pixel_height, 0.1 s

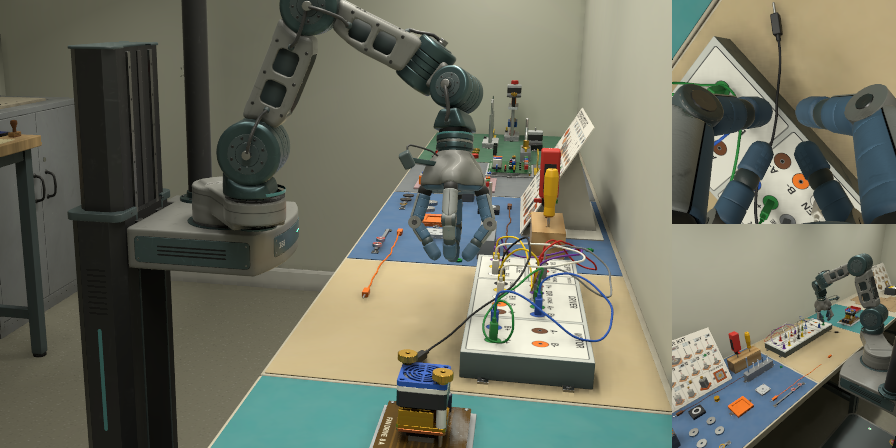R 187 374 1314, -4 94 -34, 22 34 91, 32, tips 0 -25 157, 25 0 157, 0 25 157, -26 0 157. Base. Camera 525, 0 24 97, 100 -1 0

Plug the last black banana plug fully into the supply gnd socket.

R439255151492484508501t500500500i500500500m500500500r500500500 B500500500
